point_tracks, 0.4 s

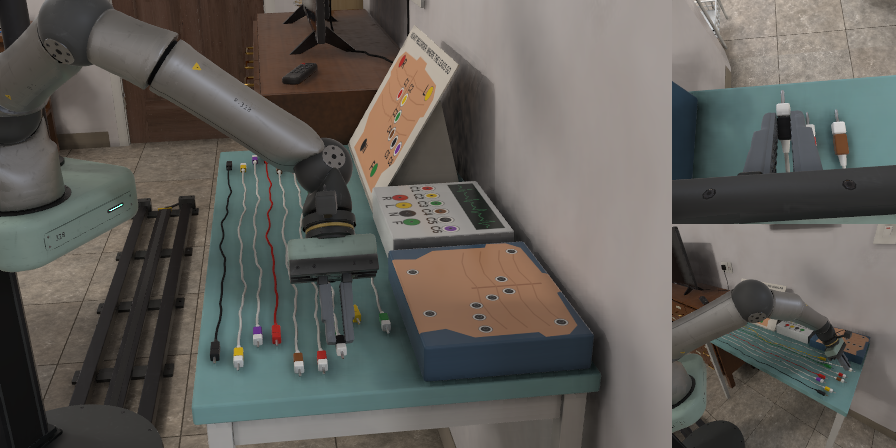R 4 136 1003, 9 95 -30, -99 7 -8, 11. Base. Camera 567, -3 -92 -39
0: (329.7, 240.3, 1.039)
1: (351.0, 331.6, 1.004)
2: (326.2, 333.7, 1.002)
base: (0.000, 0.000, 0.000)

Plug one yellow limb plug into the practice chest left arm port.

0: (336.7, 261.5, 1.046)
1: (353.9, 353.3, 1.010)
2: (338.0, 354.7, 1.008)
